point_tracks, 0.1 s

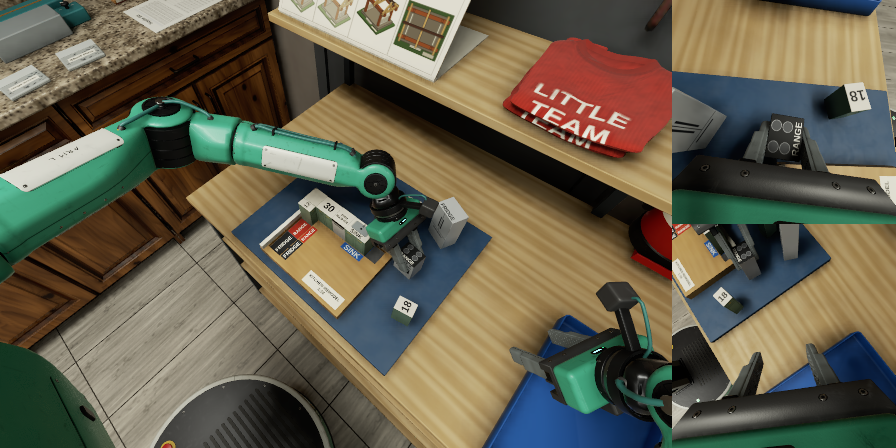R 298 180 479, -12 11 99, 93 -34 15, 58. L 157 73 684, 41 78 47, -75 58 -32, 37. Base. Camera 691, -5 -53 -85
0: (617.8, 374.0, 0.360)
1: (515.5, 356.5, 0.473)
2: (560.0, 335.5, 0.484)
10: (391.0, 212.2, 0.628)
11: (400.4, 266.5, 0.675)
12: (418.9, 249.6, 0.693)
base: (0.000, 0.000, 0.000)

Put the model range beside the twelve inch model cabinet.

10: (387.8, 205.6, 0.604)
11: (401.8, 260.1, 0.653)
12: (416.2, 245.2, 0.669)
